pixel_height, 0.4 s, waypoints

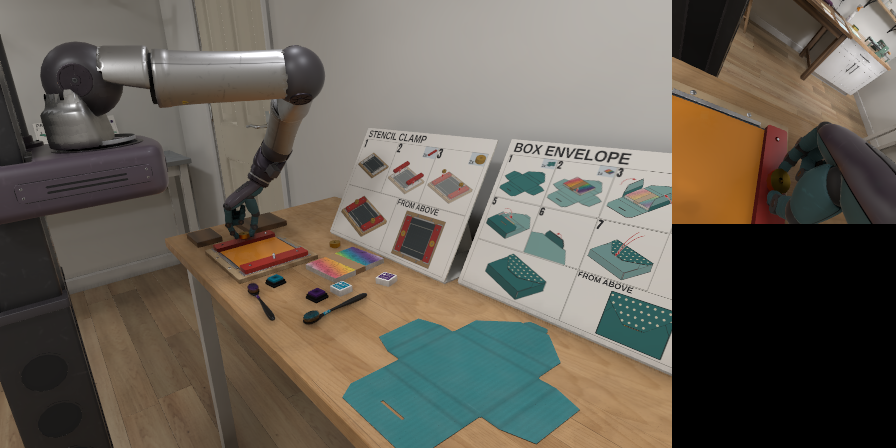R -269 381 1113, 0 100 0, -96 0 -27, 10, tips 15 29 124, 15 65 124, 6 43 73, -10 40 65, -22 39 58. Base. Camera 419, -2 32 95, 100 8 0

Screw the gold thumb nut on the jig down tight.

R243232039500595500490t505541479i507462480m500500496r500500496l501501496 B500500500
